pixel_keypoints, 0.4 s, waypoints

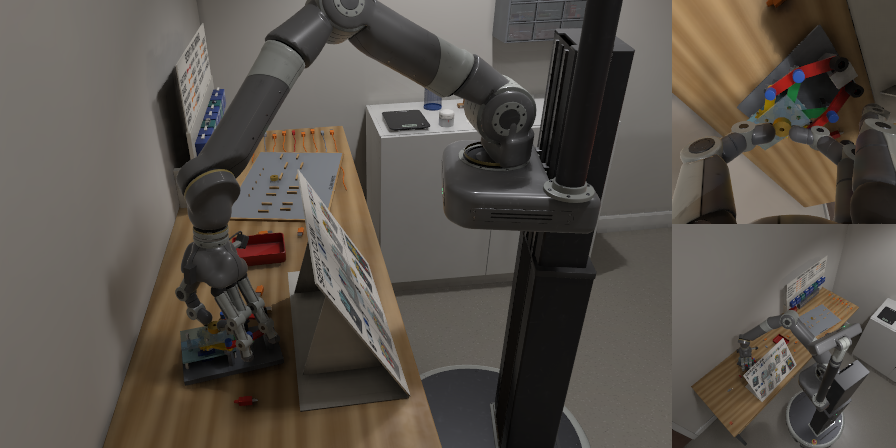R -223 188 1036, -5 91 41, 88 24 -42, 16, tips 0 -23 158, 30 108 170, 0 16 160, -30 95 176. Base. Camera 1611, -4 -87 -50

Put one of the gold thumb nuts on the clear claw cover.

R378569496377646501381656501t500508497i500500500m500486492r500500500 B500500500
